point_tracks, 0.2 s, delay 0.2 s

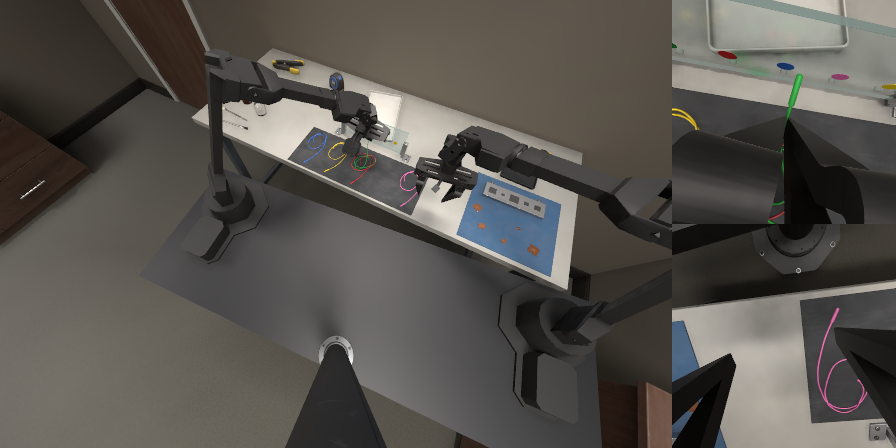R 282 -86 658, 0 47 88, -93 -32 17, 66. L 120 -310 805, 23 3 97, 84 50 -22, 1. Camera 682, 0 -42 -91
0: (449.3, 165.1, 0.553)
1: (445.6, 198.2, 0.651)
2: (416.3, 189.4, 0.666)
10: (365.0, 121.0, 0.688)
11: (371.0, 138.0, 0.803)
12: (366.0, 135.6, 0.807)

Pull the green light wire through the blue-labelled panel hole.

0: (449.1, 165.1, 0.553)
1: (445.6, 198.2, 0.651)
2: (416.2, 189.4, 0.666)
10: (365.1, 124.6, 0.703)
11: (370.3, 141.0, 0.818)
12: (365.4, 138.8, 0.822)
